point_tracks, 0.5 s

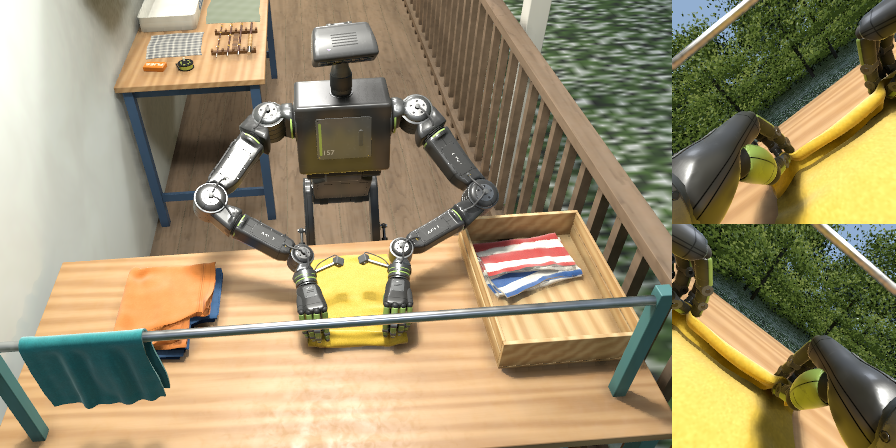R -32 294 1604, 18 97 14, 17 11 -98, 0, tips 16 39 125, 22 55 127, 1 53 126, -13 47 121, -28 49 109. L 140 282 1608, -7 99 13, 11 -13 99, 0, tips 14 -49 120, 23 -59 126, 4 -60 126, -13 -52 121, -27 -53 109. Base. Camera 2119, -3 -75 -66
0: (314.6, 290.8, 1.587)
1: (322.3, 333.3, 1.614)
2: (323.4, 335.5, 1.594)
3: (0.016, 0.039, 0.125)
4: (0.022, 0.055, 0.127)
5: (0.001, 0.053, 0.126)
6: (-0.013, 0.047, 0.121)
7: (-0.028, 0.049, 0.109)
10: (391.6, 285.3, 1.592)
11: (387.9, 328.3, 1.618)
12: (387.8, 330.6, 1.598)
13: (0.014, -0.049, 0.120)
14: (0.023, -0.059, 0.126)
15: (0.004, -0.060, 0.126)
16: (-0.013, -0.052, 0.121)
17: (-0.027, -0.053, 0.109)
base: (0.000, 0.000, 0.000)

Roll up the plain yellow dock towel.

0: (314.5, 292.4, 1.587)
1: (322.3, 335.7, 1.608)
2: (323.3, 337.5, 1.588)
3: (0.021, 0.079, 0.102)
4: (0.019, 0.027, 0.114)
5: (0.005, 0.040, 0.119)
7: (-0.027, 0.049, 0.109)
10: (391.6, 287.0, 1.592)
11: (388.2, 330.9, 1.612)
12: (388.1, 332.8, 1.592)
13: (0.020, -0.074, 0.106)
14: (0.020, -0.036, 0.116)
15: (0.005, -0.048, 0.120)
17: (-0.028, -0.054, 0.109)
